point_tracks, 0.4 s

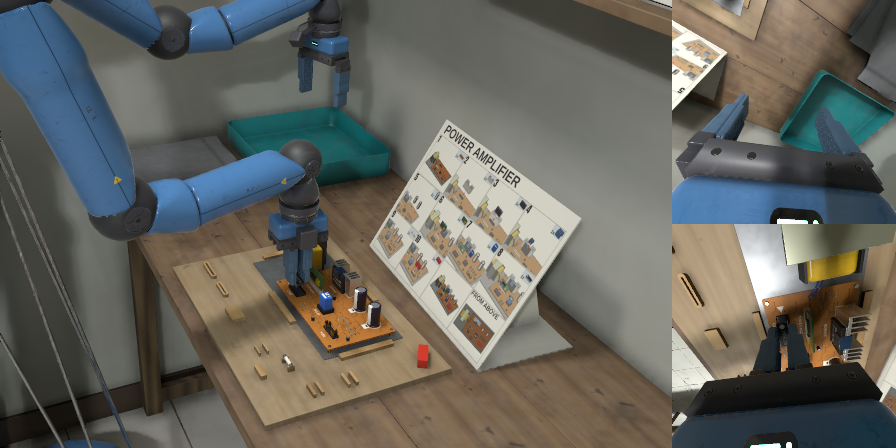R -69 91 1472, -4 87 49, 90 -19 40, 15. L -28 -268 1676, -4 87 49, -68 -39 62, 94. Base. Camera 870, 4 -87 -49
0: (297.6, 215.2, 1.414)
1: (287.5, 275.7, 1.465)
2: (305.2, 271.6, 1.479)
10: (323.6, 34.2, 1.616)
11: (303.2, 84.0, 1.711)
12: (340.7, 100.0, 1.640)
base: (0.000, 0.000, 0.000)

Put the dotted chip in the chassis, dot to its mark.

0: (297.7, 216.8, 1.415)
1: (291.5, 276.2, 1.470)
2: (301.7, 273.9, 1.478)
10: (323.5, 34.0, 1.616)
11: (303.2, 83.9, 1.711)
12: (340.6, 99.8, 1.640)
